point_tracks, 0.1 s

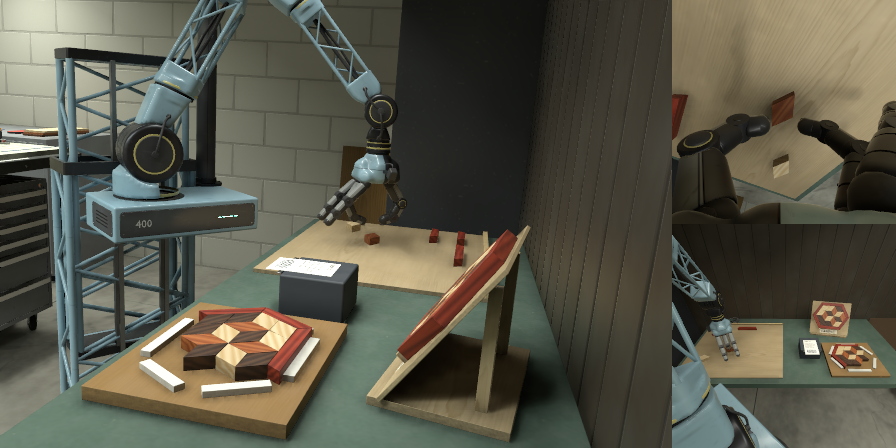R 92 -2 1454, -6 98 21, -96 0 -29, 33, tips 0 -29 158, 30 124 157, 0 27 160, -30 124 157. Base. Camera 361, 6 -98 -21
0: (375.2, 174.9, 1.429)
1: (381.4, 222.2, 1.461)
2: (361.5, 222.2, 1.446)
3: (0.000, -0.029, 0.158)
4: (0.030, 0.124, 0.157)
5: (0.000, 0.027, 0.160)
6: (-0.030, 0.124, 0.157)
base: (0.000, 0.000, 0.000)

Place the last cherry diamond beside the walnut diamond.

0: (374.9, 176.8, 1.429)
1: (381.2, 223.9, 1.463)
2: (361.4, 224.0, 1.447)
3: (0.000, -0.030, 0.158)
4: (0.030, 0.125, 0.157)
6: (-0.030, 0.125, 0.156)
